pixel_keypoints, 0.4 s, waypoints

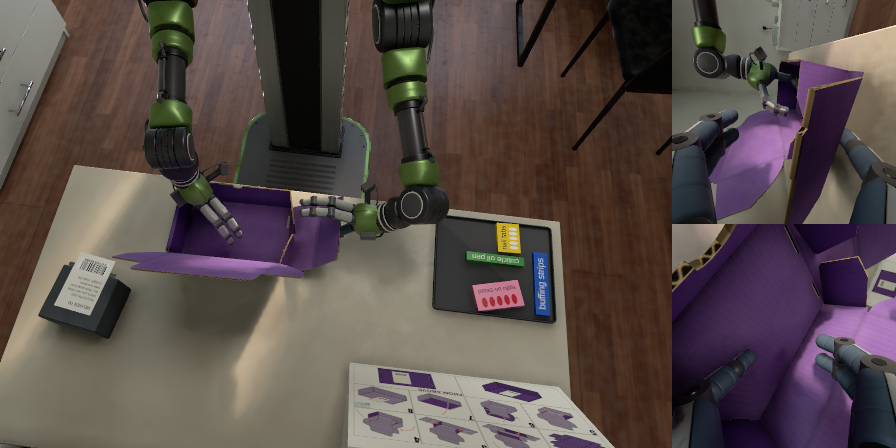R -239 12 1066, 44 74 50, 53 24 -81, 64, tips 0 -39 145, 12 43 147, -12 42 146. L -49 -8 1023, -99 -1 13, 12 40 91, 108, tips 0 68 143, 12 -57 147, -12 -58 147. Base. Camera 1034, 2 -39 -92

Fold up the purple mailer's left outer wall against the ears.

R358445515381499527400520499t500462495m500500500 L533495503479508493471478512t500479504i500500500m500500500 B500500500
